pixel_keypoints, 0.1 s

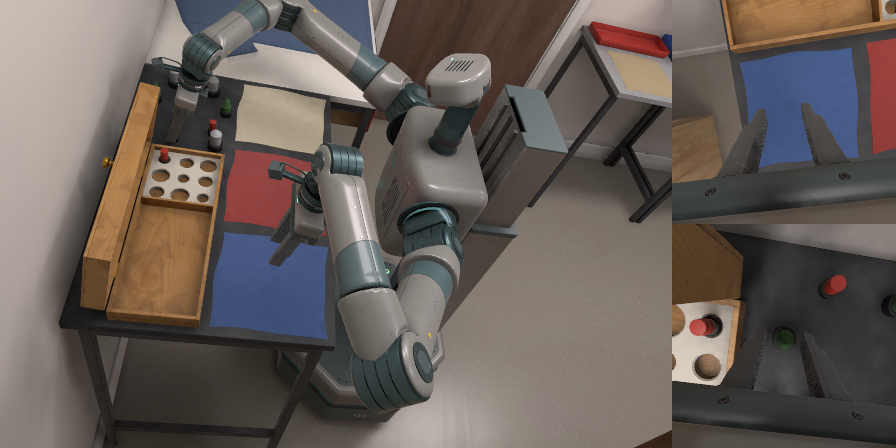R -422 -241 1413, -46 56 69, -2 -78 62, 45. L -116 49 1082, -46 56 69, -2 -78 62, 45. Base. Camera 1054, 23 -61 -76

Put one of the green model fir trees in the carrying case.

R350310500 B500500500
